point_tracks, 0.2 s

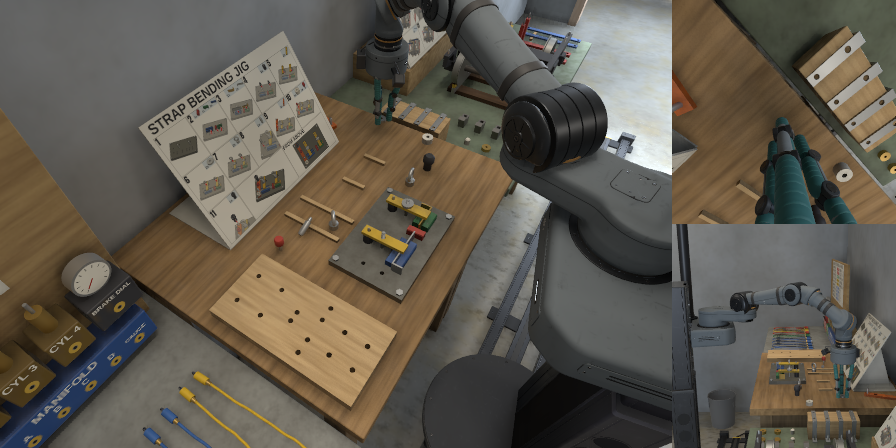R 122 -289 1139, 1 63 77, 55 -65 52, 23. Base. Camera 741, -2 -63 -77
0: (384.1, 74.5, 1.046)
1: (376.6, 119.3, 1.128)
2: (384.6, 110.8, 1.150)
base: (0.000, 0.000, 0.000)

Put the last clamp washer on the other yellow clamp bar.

0: (383.9, 81.8, 1.006)
1: (377.4, 126.9, 1.089)
2: (384.0, 119.8, 1.108)
